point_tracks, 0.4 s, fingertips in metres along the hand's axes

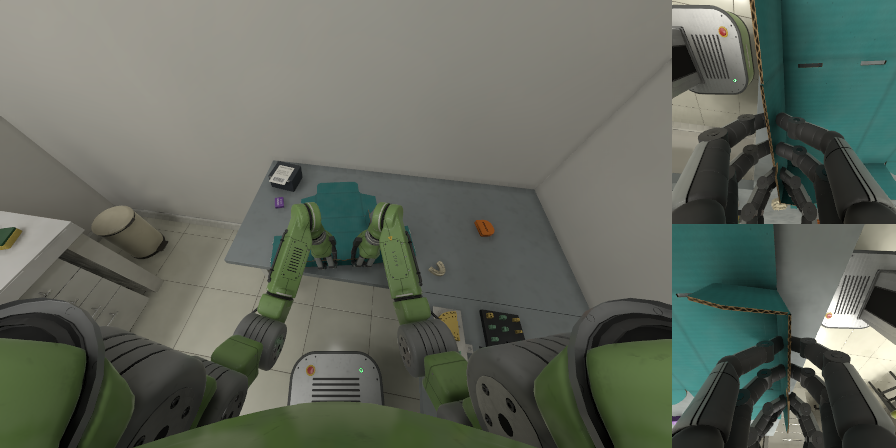R 80 127 802, -24 57 79, 6 82 -57, 0, tips 18 -5 145, 18 7 146, -18 8 146, -18 -4 145. L -21 124 803, 24 56 79, 2 -82 57, 1, tips 18 -2 143, 18 -19 144, -18 -18 144, -18 -2 141. Base. Head 0 55. Camera 794, 0 -57 -82
0: (369.4, 241.5, 0.707)
1: (357.1, 255.9, 0.807)
2: (357.7, 260.9, 0.796)
3 thumb: (0.018, -0.005, 0.145)
4 index: (0.018, 0.007, 0.146)
5 middle: (-0.018, 0.008, 0.146)
6 ring: (-0.018, -0.004, 0.145)
10: (319.2, 240.9, 0.708)
11: (329.3, 254.9, 0.809)
12: (329.1, 260.2, 0.797)
13 thumb: (0.018, -0.002, 0.143)
14 index: (0.018, -0.019, 0.144)
15 middle: (-0.018, -0.018, 0.144)
16 ring: (-0.018, -0.002, 0.141)
base: (0.000, 0.000, 0.000)
head: (0.001, 0.961)

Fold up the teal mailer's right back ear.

0: (369.2, 240.7, 0.708)
1: (356.9, 255.0, 0.808)
2: (357.4, 260.2, 0.797)
3 thumb: (0.018, 0.021, 0.127)
4 index: (0.018, -0.034, 0.115)
5 middle: (-0.018, -0.032, 0.116)
6 ring: (-0.018, 0.032, 0.117)
10: (319.3, 241.1, 0.709)
11: (329.5, 251.6, 0.818)
12: (329.0, 264.1, 0.789)
13 thumb: (0.018, 0.022, 0.145)
14 index: (0.018, -0.034, 0.146)
15 middle: (-0.018, -0.032, 0.146)
16 ring: (-0.018, 0.022, 0.145)
